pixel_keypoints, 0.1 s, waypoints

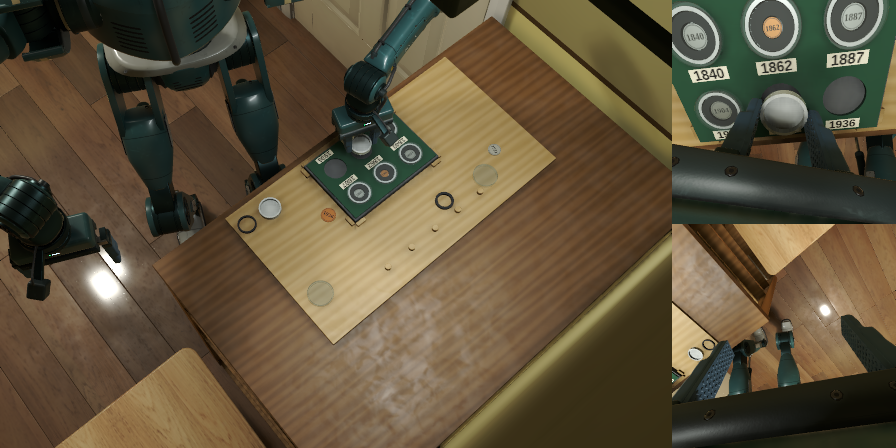R -401 63 1107, -1 40 92, -96 25 -12, 110. L 51 -169 1465, -1 40 92, -93 33 -15, 45. Base. Camera 2141, 1 -40 -92

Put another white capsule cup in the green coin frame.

R214515500 L526328503511382503537370502 B500500500
